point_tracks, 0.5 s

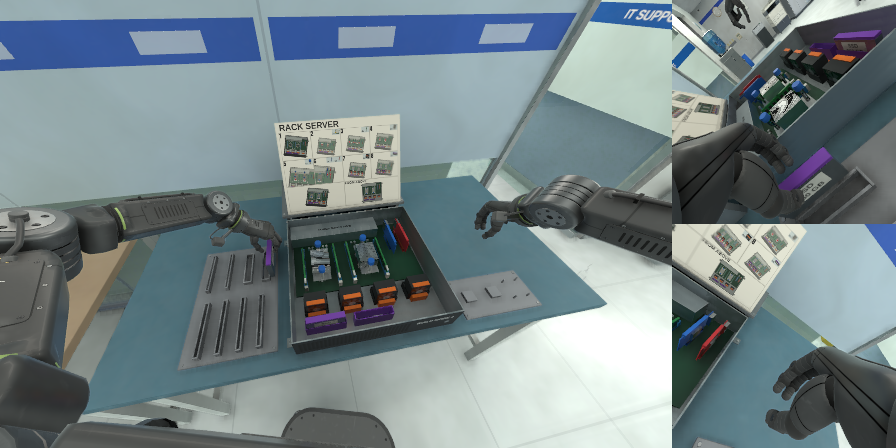R 372 16 565, 0 70 72, 8 -72 69, 18, tips 13 24 104, 20 54 106, 5 55 105, -8 34 55, -18 33 50. L -210 77 692, 0 69 72, -99 12 -12, 26, tips 13 -20 105, 20 -58 105, 5 -58 105, -8 -34 56, -18 -33 50. Base. Camera 634, 0 -69 -72
0: (508.9, 191.6, 0.479)
1: (485.3, 235.1, 0.552)
2: (479.6, 224.0, 0.578)
3: (0.013, 0.024, 0.104)
4: (0.020, 0.054, 0.106)
5: (0.005, 0.055, 0.105)
6: (-0.008, 0.034, 0.055)
7: (-0.018, 0.033, 0.050)
10: (257.5, 220.8, 0.606)
11: (259.5, 249.0, 0.689)
12: (274.6, 247.0, 0.695)
13: (0.013, -0.020, 0.105)
14: (0.020, -0.058, 0.105)
15: (0.005, -0.058, 0.105)
16: (-0.008, -0.034, 0.056)
17: (-0.018, -0.033, 0.050)
base: (0.000, 0.000, 0.000)

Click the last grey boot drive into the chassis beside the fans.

0: (508.8, 191.6, 0.479)
1: (485.2, 235.1, 0.552)
2: (479.6, 224.1, 0.578)
3: (0.013, 0.023, 0.104)
5: (0.005, 0.055, 0.106)
6: (-0.009, 0.034, 0.055)
10: (259.2, 224.5, 0.617)
11: (260.9, 251.8, 0.700)
12: (275.8, 249.9, 0.706)
13: (0.013, -0.021, 0.105)
16: (-0.008, -0.033, 0.056)
17: (-0.018, -0.033, 0.049)
